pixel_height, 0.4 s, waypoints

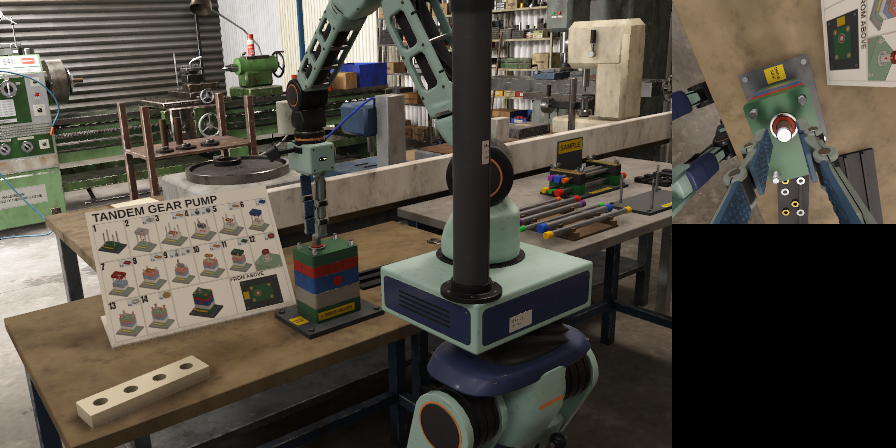R -65 391 1364, 0 100 1, -55 -1 84, 31. Base. Camera 608, -1 27 96, 100 5 0

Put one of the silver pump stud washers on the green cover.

R324203263500502500500 B500500500
